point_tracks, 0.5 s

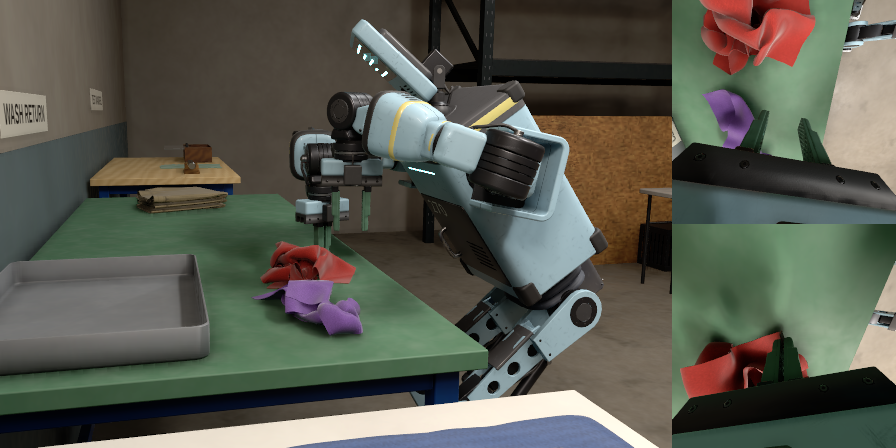R -30 65 1458, -1 99 17, 84 -8 53, 3. L 27 0 1237, -1 99 17, 100 0 5, 42. Base. Camera 339, 1 -99 -17
0: (321.6, 198.6, 1.438)
1: (317.0, 253.0, 1.452)
2: (325.8, 251.9, 1.464)
10: (350.4, 158.8, 1.217)
11: (365.9, 222.9, 1.239)
12: (333.1, 222.9, 1.236)
base: (0.000, 0.000, 0.000)

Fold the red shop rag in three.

0: (318.1, 190.5, 1.487)
1: (314.1, 243.1, 1.502)
2: (322.5, 242.5, 1.510)
10: (345.5, 166.0, 1.260)
11: (360.6, 227.9, 1.281)
12: (328.9, 227.8, 1.278)
